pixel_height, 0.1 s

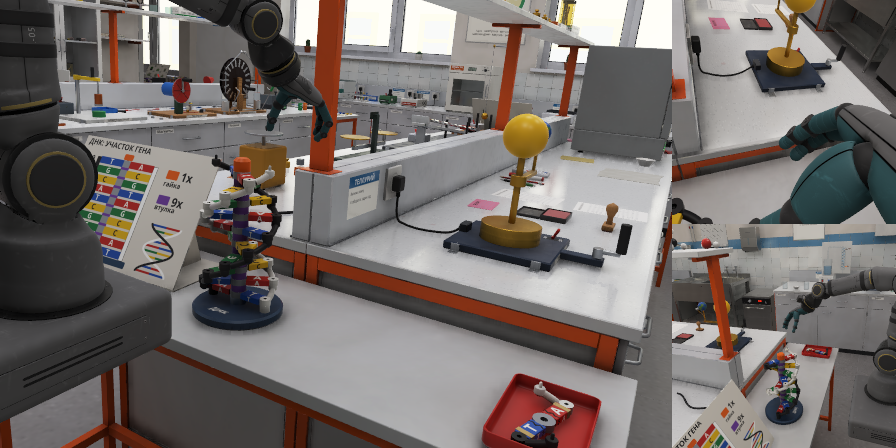R -62 115 987, -23 86 46, 96 10 28, 70, tips 13 -2 105, 18 80 105, 3 80 105. Base. Camera 487, 2 27 96, 100 -7 0

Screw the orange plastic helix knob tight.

done
